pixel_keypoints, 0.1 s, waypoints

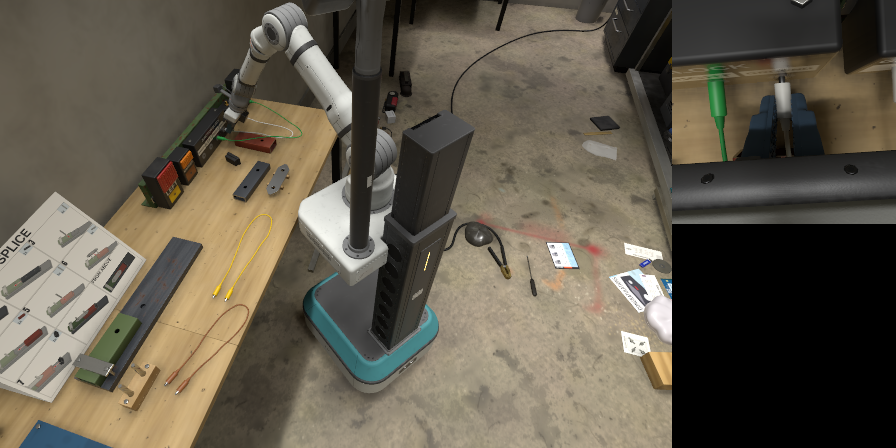R -411 -371 1529, -42 46 78, 29 -75 60, 11. Base. Camera 985, -2 -63 -77

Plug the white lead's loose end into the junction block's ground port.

R399324501391358503393354499 B501500500
